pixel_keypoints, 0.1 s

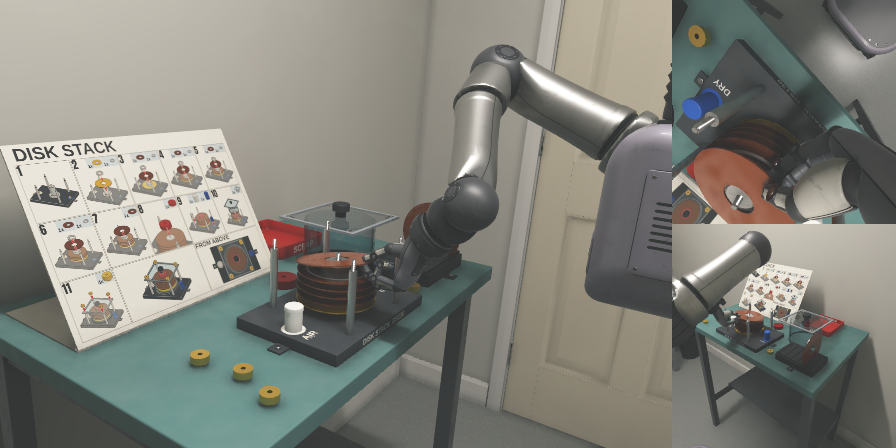R 51 60 833, -78 -5 63, 7 98 17, 0, tips 13 34 104, 19 44 105, 4 43 104, -8 35 47. Base. Camera 388, 5 -96 -27

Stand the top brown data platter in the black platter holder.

R602588505532544497531563500t502515494i498493497m500493496r500501500 B500500500
